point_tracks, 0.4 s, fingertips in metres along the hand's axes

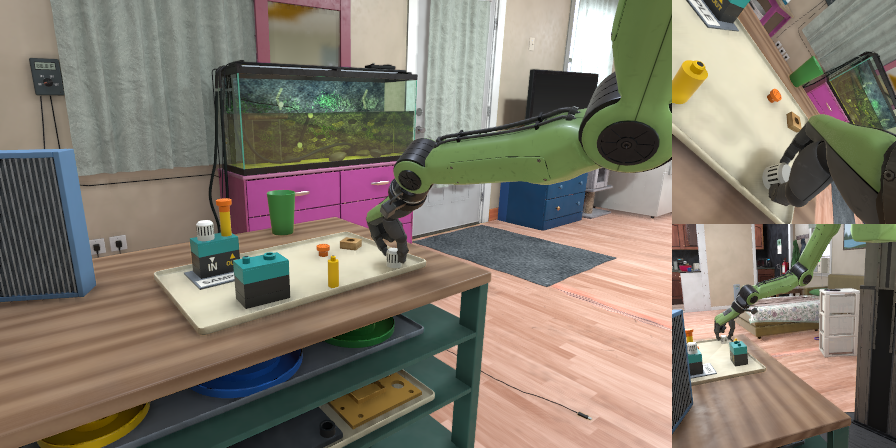R 111 56 834, 27 85 46, -59 -23 77, 16, tips 15 24 125, 15 67 126, 6 43 74, -10 40 66. Base. Camera 302, -1 -97 -26
0: (378.3, 198.2, 0.779)
1: (398.4, 254.4, 0.820)
2: (385.6, 249.2, 0.848)
3 thumb: (0.015, 0.024, 0.125)
4 index: (0.015, 0.067, 0.126)
5 middle: (0.006, 0.043, 0.074)
6 ring: (-0.010, 0.040, 0.066)
base: (0.000, 0.000, 0.000)

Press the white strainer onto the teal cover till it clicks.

0: (378.3, 198.2, 0.779)
1: (395.6, 253.3, 0.826)
2: (388.3, 250.3, 0.842)
3 thumb: (0.018, 0.053, 0.114)
4 index: (0.020, 0.037, 0.114)
5 middle: (0.006, 0.043, 0.071)
6 ring: (-0.010, 0.040, 0.063)
